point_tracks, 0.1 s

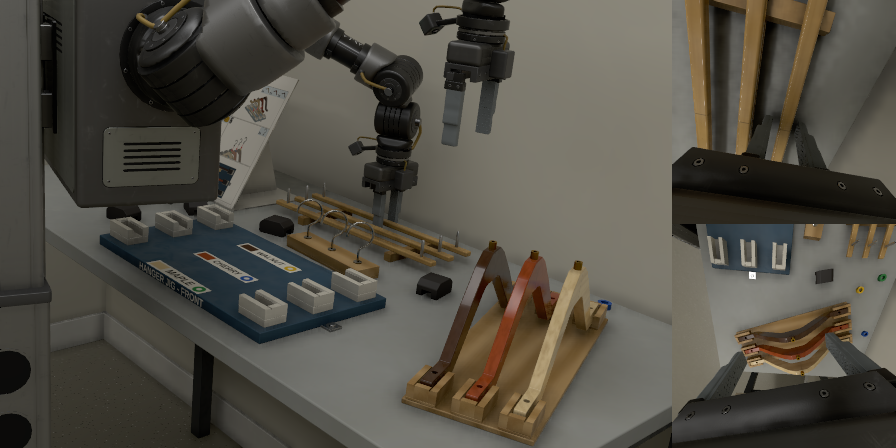R 180 -128 1194, -9 95 31, 50 -22 83, 110. L 98 -5 1737, -9 95 31, 72 -15 67, 32. Base. Camera 1359, 9 -95 -30
0: (479.3, 40.5, 1.157)
1: (448.0, 136.0, 1.139)
2: (484.2, 123.3, 1.248)
10: (391.1, 162.0, 1.700)
11: (393.2, 218.5, 1.754)
12: (375.2, 222.4, 1.719)
base: (0.000, 0.000, 0.000)

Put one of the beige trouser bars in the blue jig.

0: (479.3, 40.5, 1.157)
1: (448.0, 135.9, 1.140)
2: (484.1, 123.3, 1.248)
10: (391.2, 161.6, 1.700)
11: (387.9, 219.3, 1.743)
12: (380.9, 220.8, 1.730)
